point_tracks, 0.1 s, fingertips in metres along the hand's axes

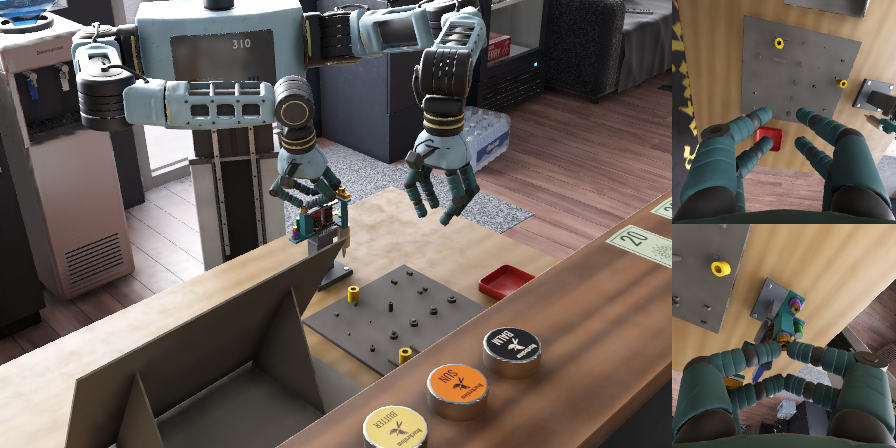R -50 -35 1417, 9 76 65, -95 -12 27, 4, tips 19 -10 108, 19 10 108, -19 6 107, -19 -6 108. L 163 -25 1211, 2 87 49, -79 -29 55, 24, tips 19 20 131, 19 -20 131, -19 -20 131, -19 20 131. Base. Camera 1639, -3 -87 -49
0: (299.8, 150.7, 1.340)
1: (313.8, 204.7, 1.414)
2: (301.5, 203.3, 1.421)
3 thumb: (0.019, -0.010, 0.108)
4 index: (0.019, 0.010, 0.108)
5 middle: (-0.019, 0.006, 0.107)
6 ring: (-0.019, -0.006, 0.108)
10: (442.0, 136.8, 1.153)
11: (426.7, 203.6, 1.224)
12: (450.9, 211.3, 1.199)
13 thumb: (0.019, 0.020, 0.131)
14 index: (0.019, -0.020, 0.131)
15 middle: (-0.019, -0.020, 0.131)
16 ring: (-0.019, 0.020, 0.131)
base: (0.000, 0.000, 0.000)

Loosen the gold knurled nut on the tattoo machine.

0: (301.1, 152.8, 1.341)
1: (305.1, 204.8, 1.422)
2: (294.8, 206.9, 1.416)
3 thumb: (0.019, -0.007, 0.107)
4 index: (0.019, 0.004, 0.104)
5 middle: (-0.019, 0.001, 0.104)
6 ring: (-0.019, -0.002, 0.105)
10: (442.1, 137.2, 1.152)
11: (426.7, 204.0, 1.223)
12: (451.0, 211.7, 1.199)
16 ring: (-0.019, 0.021, 0.131)
